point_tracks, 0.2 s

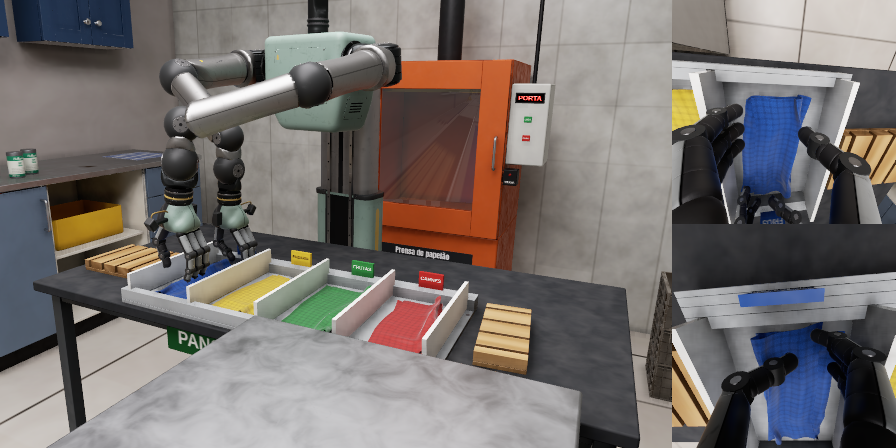R -274 89 1356, -4 97 26, 89 15 -42, 37, tips 0 6 135, 23 38 147, 0 60 147, -23 60 147. L -358 90 1175, -14 94 31, -88 -26 39, 62, tips 0 26 145, 23 -54 147, 0 -54 147, -23 -55 147. Base. Camera 460, 1 -97 -25
0: (228.5, 212.5, 1.325)
1: (220.2, 255.7, 1.368)
2: (237.8, 259.7, 1.344)
3: (0.000, 0.006, 0.135)
4: (0.023, 0.038, 0.147)
5: (0.000, 0.060, 0.147)
6: (-0.023, 0.060, 0.147)
10: (177.1, 212.4, 1.137)
11: (161.1, 258.0, 1.191)
12: (189.0, 268.6, 1.159)
13: (0.000, 0.026, 0.145)
14: (0.023, -0.054, 0.147)
15: (0.000, -0.054, 0.147)
16: (-0.023, -0.055, 0.147)
base: (0.000, 0.000, 0.000)

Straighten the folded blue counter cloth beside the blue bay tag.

0: (229.0, 214.4, 1.327)
1: (220.5, 257.5, 1.369)
2: (238.3, 261.5, 1.345)
5: (0.000, 0.061, 0.146)
10: (177.0, 212.5, 1.137)
11: (161.0, 258.0, 1.191)
12: (189.0, 268.6, 1.159)
14: (0.023, -0.053, 0.147)
16: (-0.023, -0.055, 0.146)
